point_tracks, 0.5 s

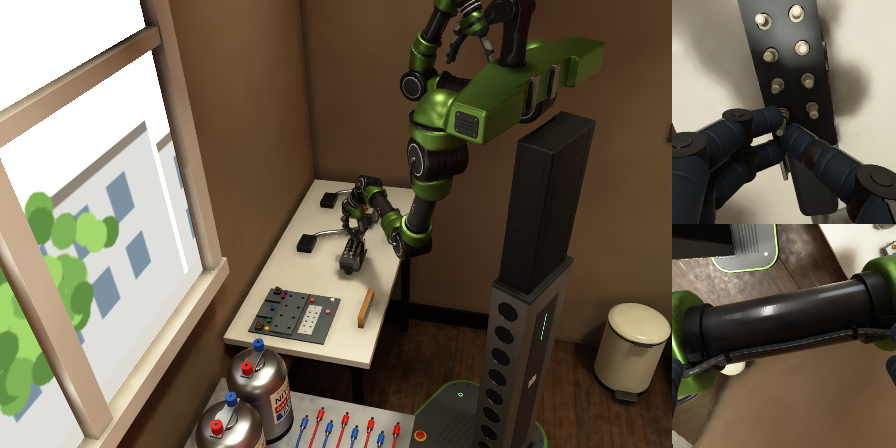R 405 -481 1747, 5 82 57, -71 -37 60, 126, tips 0 -75 146, 12 74 147, -12 74 147. L 71 47 2166, 8 86 51, -83 -22 51, 0, tips 0 6 145, 12 -9 146, -12 -6 145. Base. Camera 2261, -5 -82 -58
0: (473.6, 21.5, 1.678)
1: (491.5, 67.4, 1.703)
2: (450.1, 57.2, 1.791)
3: (0.000, -0.075, 0.146)
4: (0.012, 0.074, 0.147)
5: (-0.012, 0.074, 0.147)
10: (352.3, 207.4, 2.105)
11: (352.0, 235.0, 2.171)
12: (356.6, 236.2, 2.161)
13: (0.000, 0.006, 0.145)
14: (0.012, -0.009, 0.146)
15: (-0.012, -0.006, 0.145)
base: (0.000, 0.000, 0.000)

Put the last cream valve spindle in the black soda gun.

0: (473.6, 21.5, 1.678)
1: (491.4, 67.5, 1.703)
2: (450.1, 57.2, 1.791)
10: (352.3, 209.4, 2.111)
11: (352.0, 236.8, 2.177)
12: (356.6, 238.1, 2.167)
13: (0.000, 0.004, 0.144)
14: (0.012, -0.005, 0.145)
15: (-0.012, -0.005, 0.145)
base: (0.000, 0.000, -0.001)
